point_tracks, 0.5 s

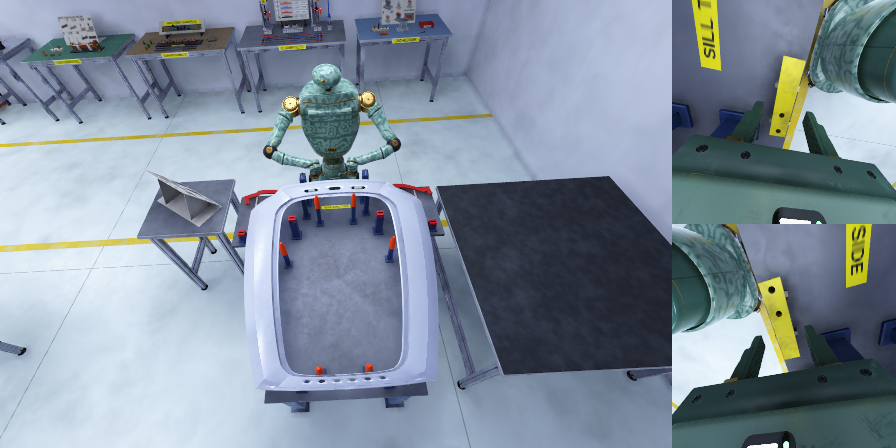R -136 -248 1962, 2 60 80, 1 80 -60, 57. L 116 -264 1959, 5 60 80, -1 -80 60, 56. Base. Camera 1481, -4 -60 -80
0: (314.3, 174.9, 1.866)
1: (315.9, 183.6, 1.985)
2: (315.5, 191.5, 1.939)
10: (351.5, 172.6, 1.863)
11: (351.3, 181.4, 1.982)
12: (351.9, 189.2, 1.936)
base: (0.000, 0.000, 0.000)

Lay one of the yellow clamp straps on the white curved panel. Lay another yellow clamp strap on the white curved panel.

0: (314.9, 178.9, 1.897)
1: (316.2, 187.3, 2.016)
2: (316.1, 195.2, 1.969)
10: (350.9, 176.8, 1.896)
11: (350.6, 185.4, 2.014)
12: (351.4, 193.1, 1.968)
